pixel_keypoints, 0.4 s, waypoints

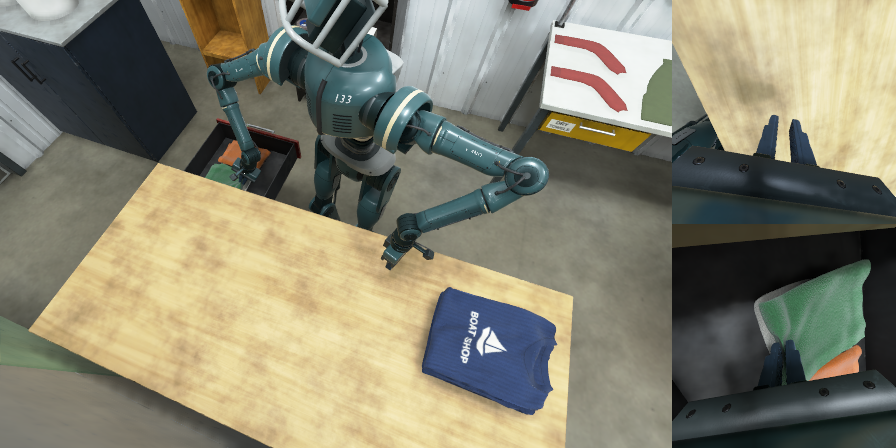R -424 -197 1506, -40 36 84, -85 -50 -19, 7. L 180 128 1075, -9 57 81, -65 58 -48, 17. Base. Camera 1936, -3 -47 -88

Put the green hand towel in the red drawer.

R412415501412438502404432500 L563528500
